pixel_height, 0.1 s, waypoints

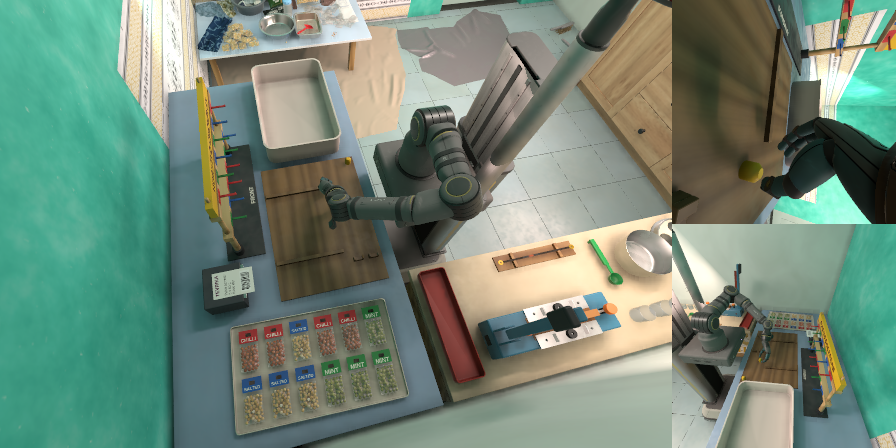R 24 950 596, 38 78 50, -76 -4 65, 40, tips 13 13 104, 18 65 105, 3 65 106. Base. Camera 1001, 3 90 44, 100 -3 0

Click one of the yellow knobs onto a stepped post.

R335189052502524526501t500500500i500500500m500500500 B501499499
